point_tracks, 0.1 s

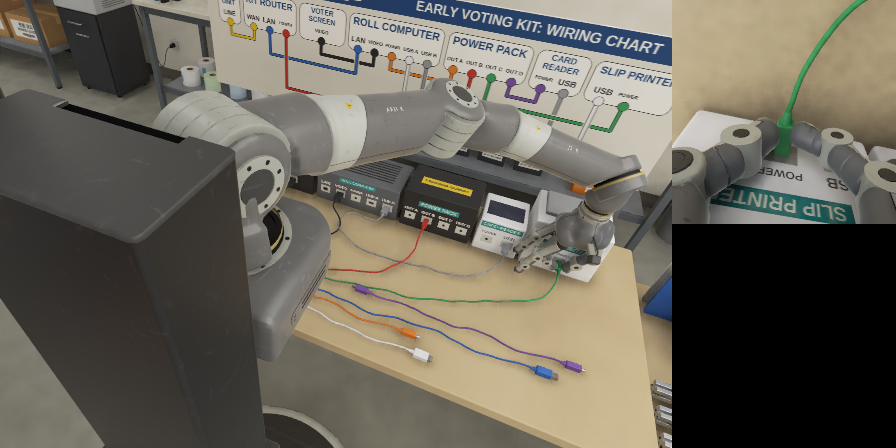R 538 97 1032, 1 66 75, -97 -17 17, 7, tips 0 -15 175, 30 94 176, 0 15 177, -30 95 176. Base. Camera 775, 6 -75 -66
0: (581.2, 231.0, 0.942)
1: (566.1, 264.4, 1.030)
2: (554.3, 262.3, 1.035)
3: (0.000, -0.015, 0.175)
4: (0.030, 0.094, 0.176)
5: (0.000, 0.015, 0.177)
6: (-0.030, 0.095, 0.176)
base: (0.000, 0.000, 0.000)

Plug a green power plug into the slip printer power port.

0: (581.0, 230.6, 0.943)
1: (564.5, 263.8, 1.032)
2: (555.7, 262.2, 1.035)
3: (0.000, -0.016, 0.175)
4: (0.030, 0.095, 0.176)
5: (0.000, 0.016, 0.177)
6: (-0.030, 0.096, 0.176)
